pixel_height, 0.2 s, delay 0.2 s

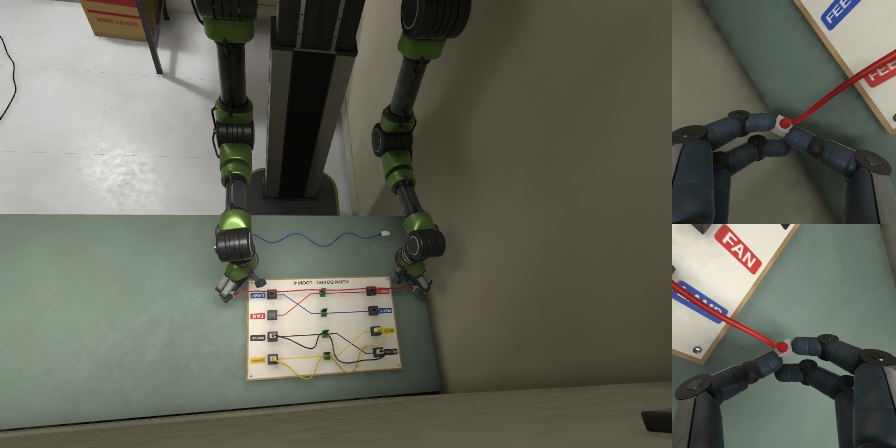R -97 1110 282, -26 85 -46, -56 -52 -64, 0, tips 0 -10 129, 12 15 132, -12 -2 126. L 449 1111 326, 41 82 -40, -61 58 55, 1, tips 0 10 130, 12 -16 131, -12 -1 127. Base. Camera 1162, 16 89 42, 98 -18 0

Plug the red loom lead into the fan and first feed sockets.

R230295017500500500500t500512493i500479486m500497497 L410289015500500500499t500486491i500519487m500506496 B500500500
